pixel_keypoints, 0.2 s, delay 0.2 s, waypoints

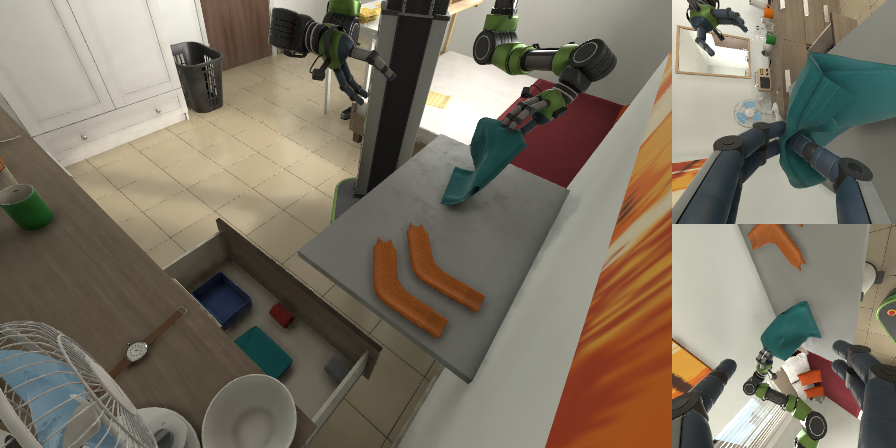R 87 -317 755, 76 56 33, -42 3 91, 105, tips 0 -61 146, 12 60 147, -12 60 147. L 438 -242 826, -87 49 -8, 24 56 79, 1, tips 0 12 142, 12 -5 146, -12 -7 146. Base. Camera 1487, 7 -68 -73

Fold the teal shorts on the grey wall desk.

R497236501552274496522310504t500500500i500500500m500500500 L712311492678350469680343476t500485494i500516492m500516492 B499500501
